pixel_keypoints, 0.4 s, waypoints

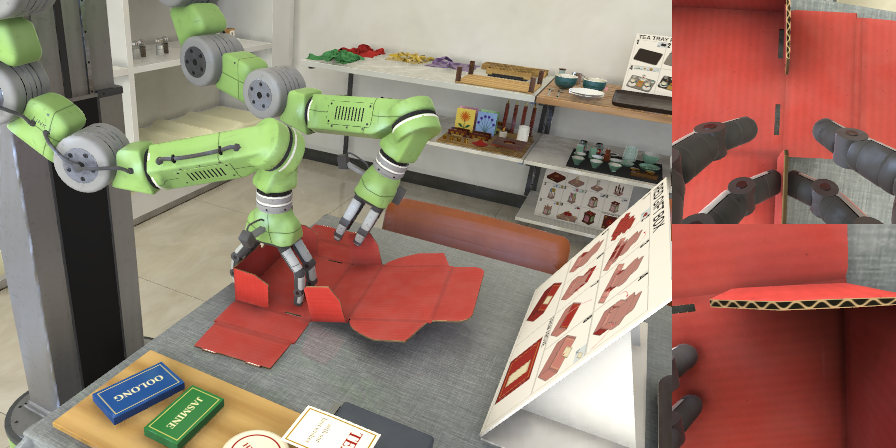R -111 106 1026, -6 90 43, -90 -23 36, 105, tips 19 -61 147, 18 60 147, -18 59 147, -18 -64 147. L 31 19 1115, -41 77 49, 32 -38 87, 33, tips 19 25 146, 18 -25 147, -18 -7 145, -18 7 144. Base. Camera 551, 6 -91 -42

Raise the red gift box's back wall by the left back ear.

R438506504463612507406580503t500501501i500500500m500500500r500498500 L515429513509506504502521509t500500500i500500500m500516492r500483491 B500500500
